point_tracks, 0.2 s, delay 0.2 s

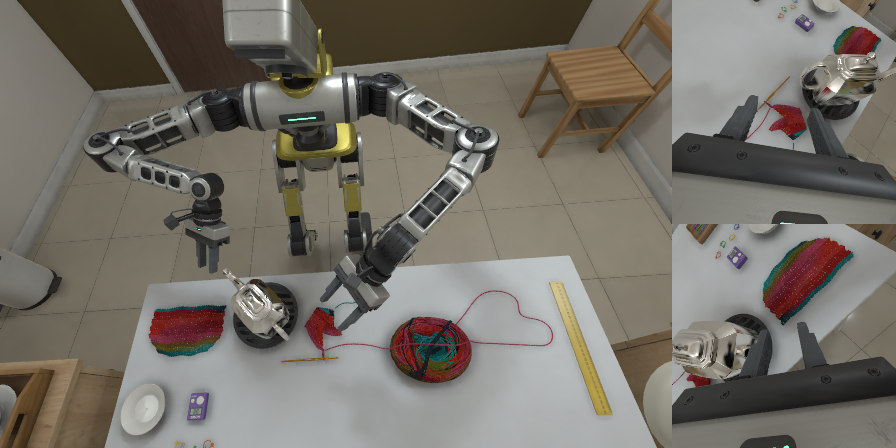R -333 107 822, -13 93 33, -84 -28 46, 34. L -2 187 682, -55 72 43, -53 -70 48, 63. Camera 1623, -8 -50 -86
0: (206.3, 220.9, 0.782)
1: (213.5, 267.8, 0.809)
2: (199.9, 260.7, 0.834)
10: (367.1, 273.9, 0.631)
11: (324.0, 294.4, 0.702)
12: (344.7, 326.5, 0.662)

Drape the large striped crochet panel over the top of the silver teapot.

0: (185.0, 248.2, 0.770)
1: (201.2, 292.1, 0.807)
2: (183.5, 288.6, 0.821)
10: (392.4, 274.0, 0.601)
11: (343.7, 288.8, 0.680)
12: (363.5, 326.2, 0.638)
